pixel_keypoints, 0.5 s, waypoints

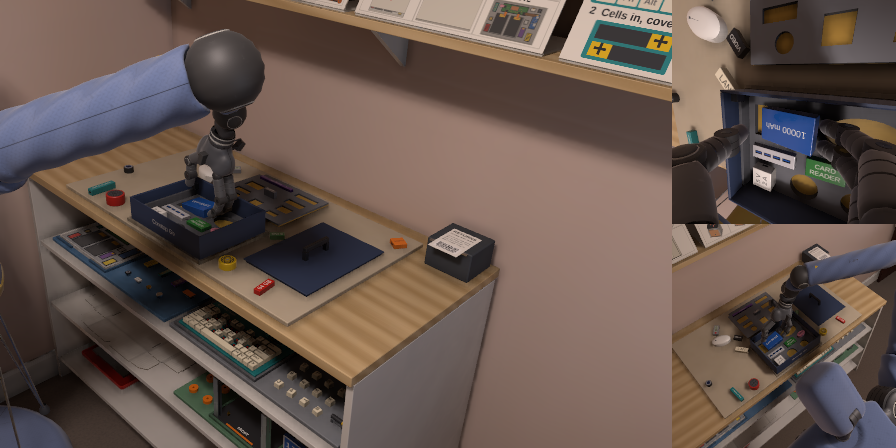R -333 -73 1609, -35 68 65, 66 67 -34, 92, tips 0 -58 177, 15 56 179, -15 56 178. Base. Camera 782, 7 -88 -47

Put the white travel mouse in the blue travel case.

R381405498355430499382479500t500499500i500500500m500500500 B500500500
